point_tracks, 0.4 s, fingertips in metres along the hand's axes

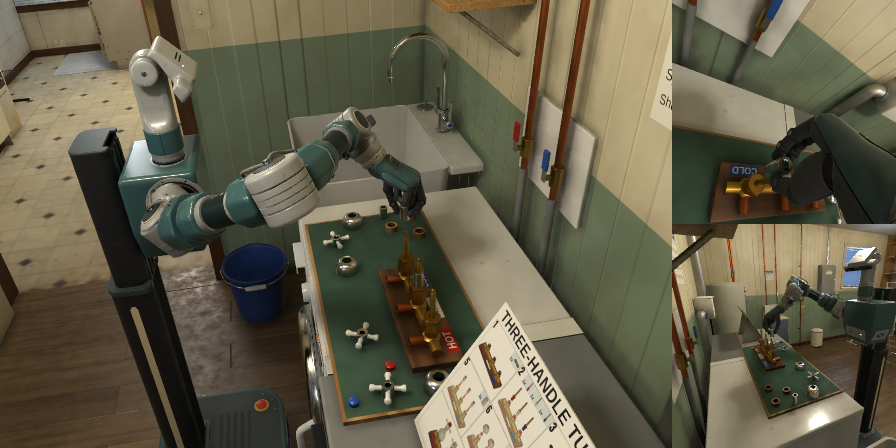R 151 -33 1271, 11 83 54, 96 6 -28, 14, tips 15 31 124, 25 60 126, 7 60 125, -10 42 56, -22 41 51. Base. Camera 903, -6 -83 -55
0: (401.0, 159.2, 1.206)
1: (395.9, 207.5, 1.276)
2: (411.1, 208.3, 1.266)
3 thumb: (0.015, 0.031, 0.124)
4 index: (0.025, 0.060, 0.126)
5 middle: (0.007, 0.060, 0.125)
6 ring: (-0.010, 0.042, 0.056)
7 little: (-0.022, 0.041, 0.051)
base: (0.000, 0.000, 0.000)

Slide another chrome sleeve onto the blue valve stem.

0: (403.0, 165.5, 1.190)
1: (400.8, 214.3, 1.257)
2: (410.0, 214.8, 1.252)
3 thumb: (0.017, 0.045, 0.120)
4 index: (0.023, 0.053, 0.123)
5 middle: (0.006, 0.055, 0.123)
6 ring: (-0.011, 0.043, 0.056)
7 little: (-0.021, 0.041, 0.052)
